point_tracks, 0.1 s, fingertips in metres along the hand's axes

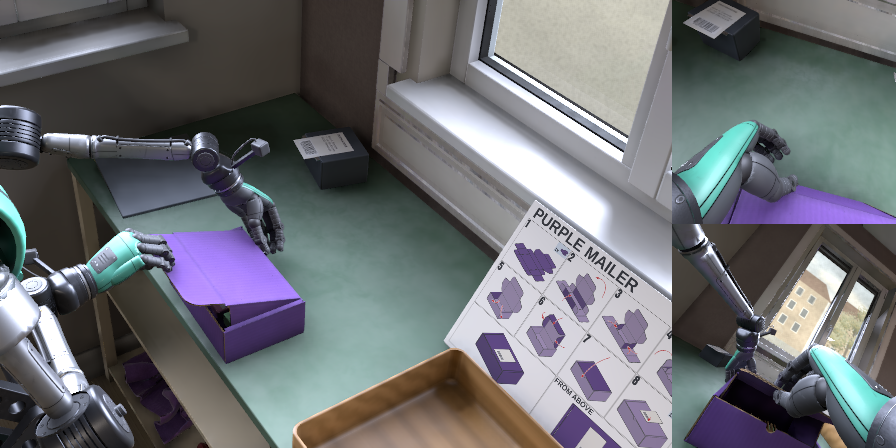R -300 54 1501, 59 13 80, 53 -81 -26, 0, tips 15 37 124, 21 51 125, 4 52 125, -13 52 122, -27 50 109. L -123 42 1676, 30 95 -4, -40 8 -91, 31, tips 15 -24 125, 21 -69 126, 4 -70 125, -12 -70 122, -28 -72 109. Base. Camera 1141, 5 -78 -62
0: (101.7, 247.2, 1.405)
1: (155.5, 259.7, 1.503)
2: (161.1, 250.2, 1.498)
3 thumb: (0.015, 0.037, 0.124)
4 index: (0.021, 0.051, 0.125)
5 middle: (0.004, 0.052, 0.125)
6 ring: (-0.013, 0.052, 0.122)
7 little: (-0.027, 0.050, 0.109)
10: (251.4, 185.0, 1.681)
11: (263.6, 246.7, 1.653)
12: (276.1, 243.8, 1.699)
13 thumb: (0.015, -0.024, 0.125)
14 index: (0.021, -0.069, 0.126)
15 middle: (0.004, -0.070, 0.125)
16 ring: (-0.012, -0.070, 0.122)
17 little: (-0.028, -0.072, 0.109)
base: (0.000, 0.000, 0.000)

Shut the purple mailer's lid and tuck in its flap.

0: (105.1, 235.4, 1.396)
1: (159.2, 248.0, 1.494)
2: (164.8, 238.5, 1.489)
3 thumb: (0.017, 0.052, 0.119)
4 index: (0.020, 0.044, 0.122)
5 middle: (0.004, 0.049, 0.124)
6 ring: (-0.013, 0.051, 0.121)
7 little: (-0.026, 0.050, 0.109)
10: (251.5, 184.9, 1.682)
11: (263.6, 246.6, 1.653)
12: (276.2, 243.7, 1.700)
13 thumb: (0.015, -0.023, 0.125)
15 middle: (0.004, -0.069, 0.125)
